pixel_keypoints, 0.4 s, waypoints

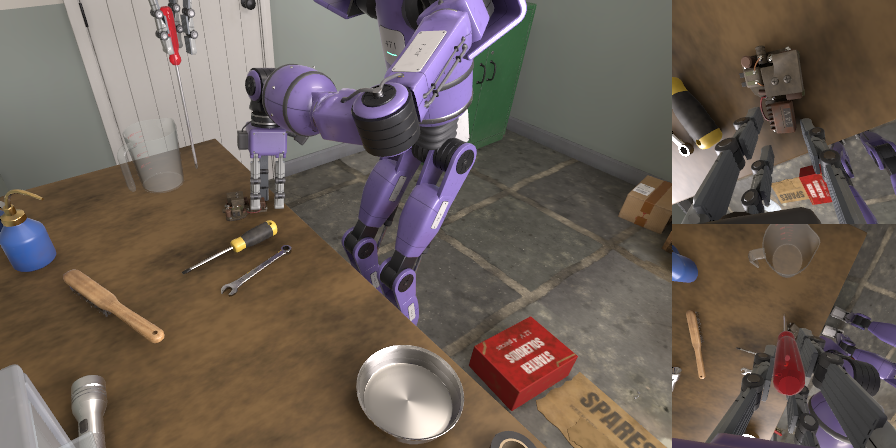R -298 -338 843, -1 80 60, 73 -40 55, 19. L -163 -65 1056, -7 92 40, -28 -40 87, 42. Camera 612, 0 -80 -60

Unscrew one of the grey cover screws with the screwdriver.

R325128500334227506344224494 L429381500428452493430462508
